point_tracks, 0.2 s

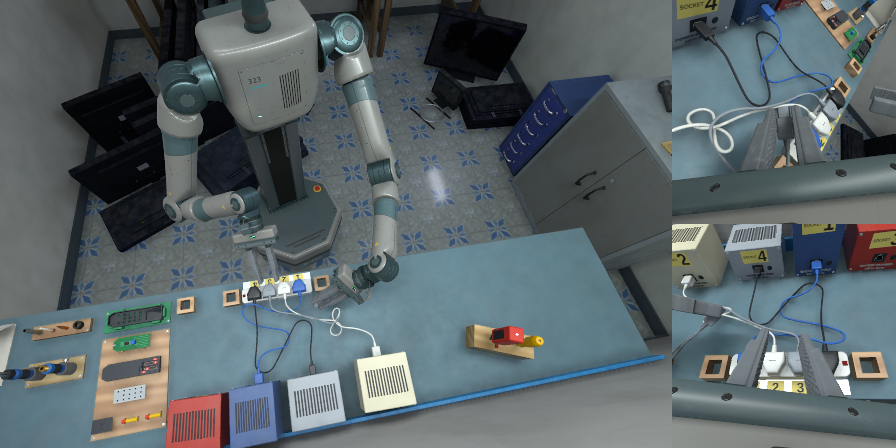R -215 173 1012, 20 94 29, -98 17 14, 42. L -57 255 1025, -75 51 43, -66 -66 -37, 21. Base. Camera 1150, 3 -42 -91
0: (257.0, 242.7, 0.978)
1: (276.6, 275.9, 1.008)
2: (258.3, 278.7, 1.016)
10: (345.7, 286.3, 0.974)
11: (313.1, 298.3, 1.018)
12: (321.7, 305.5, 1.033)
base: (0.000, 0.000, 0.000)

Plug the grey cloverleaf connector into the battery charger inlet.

0: (258.1, 243.2, 0.966)
1: (280.3, 275.7, 0.993)
2: (263.7, 277.9, 1.015)
10: (346.7, 284.3, 0.972)
11: (314.8, 299.3, 1.010)
12: (318.8, 301.9, 1.021)
